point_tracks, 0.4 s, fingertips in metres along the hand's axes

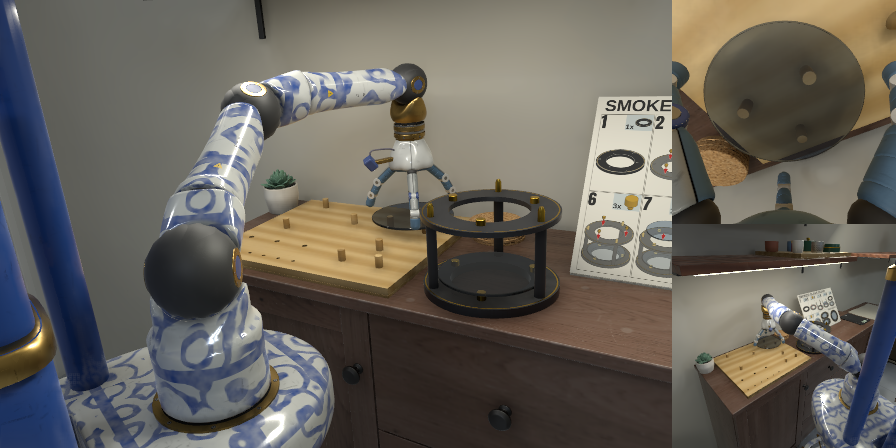R 155 -26 1192, 9 94 34, 7 -34 94, 142, tips 0 -97 137, 86 50 136, -86 50 136. Base. Camera 431, -9 -94 -33
0: (409.3, 151.5, 1.152)
1: (414.1, 223.8, 1.116)
2: (410.1, 197.7, 1.268)
3 thumb: (0.000, -0.097, 0.137)
4 index: (0.086, 0.050, 0.136)
5 middle: (-0.086, 0.050, 0.136)
base: (0.000, 0.000, 0.000)

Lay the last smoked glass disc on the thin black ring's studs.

0: (409.6, 157.9, 1.156)
1: (414.4, 230.1, 1.121)
2: (410.4, 203.5, 1.273)
3 thumb: (0.000, -0.094, 0.140)
4 index: (0.079, 0.046, 0.141)
5 middle: (-0.080, 0.046, 0.140)
